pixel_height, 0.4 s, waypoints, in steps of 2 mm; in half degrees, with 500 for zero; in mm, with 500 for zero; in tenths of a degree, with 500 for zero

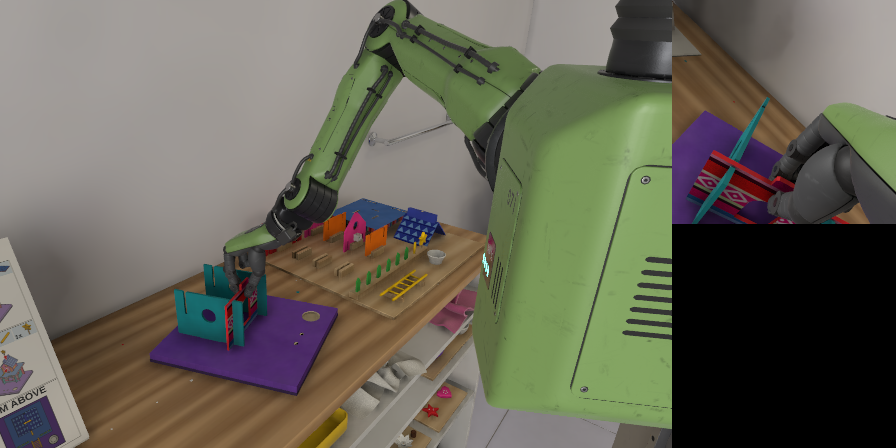R -152 457 761, -9 100 0, -94 -8 34, 0, tips 15 39 125, 23 52 125, 6 54 124, -10 43 56. Base. Camera 1439, 1 39 92, 100 -3 0

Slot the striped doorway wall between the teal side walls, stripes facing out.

R243289491500500500506t500496500i500504500m500504500r500500500
